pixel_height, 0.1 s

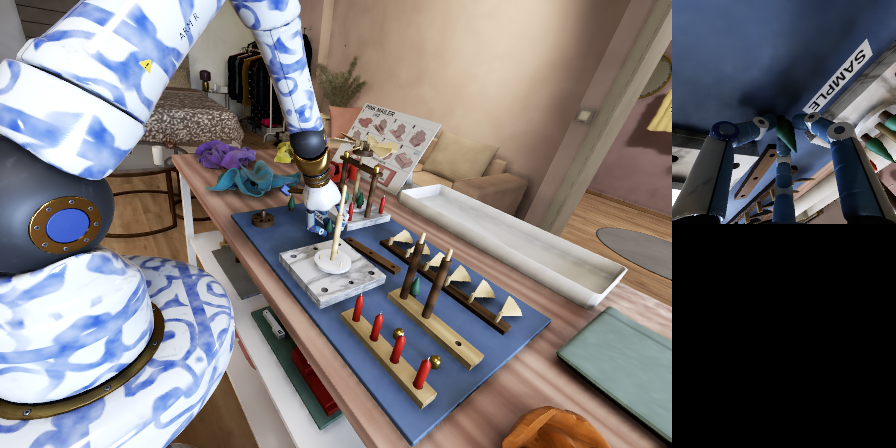R 34 373 682, 27 92 28, 66 -39 64, 21, tips 0 -18 146, 16 10 147, -16 9 147. Base. Camera 408, 7 47 88, 99 -14 0

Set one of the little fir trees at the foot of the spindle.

R328226034500500500484t500500501i496497500m501500500
